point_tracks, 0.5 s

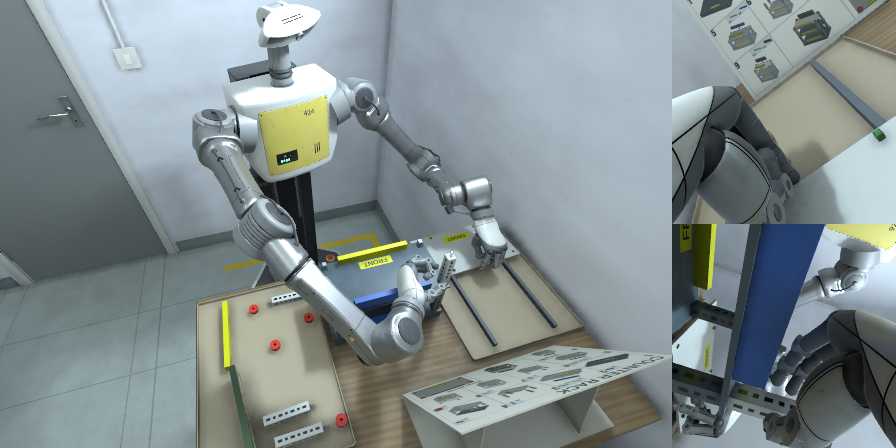R 240 125 825, 86 -10 50, -42 -71 56, 27, tips 15 30 133, 25 73 135, 6 73 134, -11 44 70. L 441 129 1044, 8 83 55, -26 -51 82, 0, tips 22 -47 87, 19 -50 134, 7 -47 81, -11 -43 72. Base. Camera 871, -2 -71 -71
0: (397.3, 285.5, 0.764)
1: (441.9, 283.7, 0.812)
2: (430.5, 268.0, 0.838)
3: (0.015, 0.030, 0.133)
4: (0.025, 0.073, 0.135)
5: (0.006, 0.073, 0.134)
6: (-0.011, 0.044, 0.070)
10: (488.5, 233.3, 0.978)
11: (480.1, 263.9, 1.052)
12: (484.2, 268.0, 1.036)
13: (0.022, -0.047, 0.087)
14: (0.019, -0.050, 0.134)
15: (0.007, -0.047, 0.081)
16: (-0.011, -0.043, 0.072)
base: (0.000, 0.000, 0.000)

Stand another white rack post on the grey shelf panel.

0: (375.8, 279.2, 0.733)
1: (424.5, 294.7, 0.767)
2: (417.9, 273.9, 0.798)
3: (0.015, 0.026, 0.134)
4: (0.025, 0.075, 0.135)
5: (0.006, 0.075, 0.135)
6: (-0.011, 0.044, 0.072)
10: (488.4, 233.3, 0.978)
11: (479.9, 263.8, 1.052)
12: (484.0, 267.9, 1.036)
13: (0.022, -0.048, 0.087)
14: (0.019, -0.051, 0.134)
15: (0.007, -0.047, 0.080)
